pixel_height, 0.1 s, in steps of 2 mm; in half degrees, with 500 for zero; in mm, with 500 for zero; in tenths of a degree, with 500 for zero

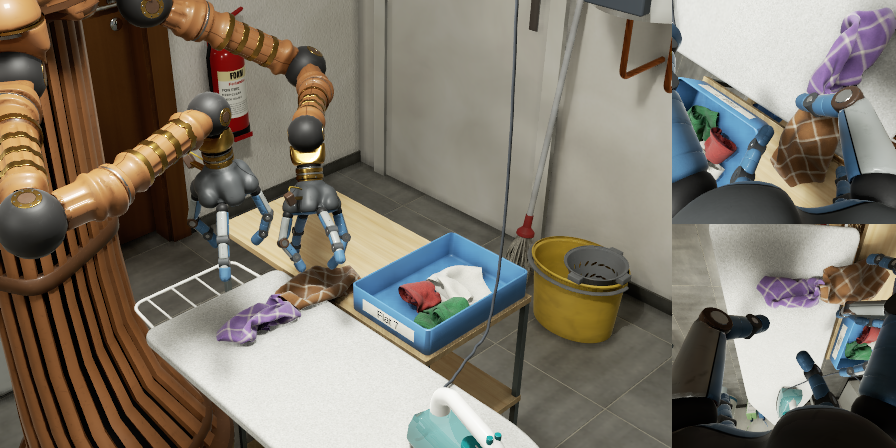R -223 995 1599, 9 99 5, 100 -9 -3, 60, tips 0 -40 179, 146 0 157, 0 40 179, -146 0 157. L -66 1128 1707, 6 87 -49, -92 -14 -36, 50, tips 0 35 179, 139 0 161, 0 -35 179, -140 0 160. Base. Camera 2124, -1 52 86, 100 2 0

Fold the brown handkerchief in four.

R236248549497483493501t500500500i500500500m500500500r500500500 L315260493510495508501t500500500i501500499m500500500r499499499 B500500500
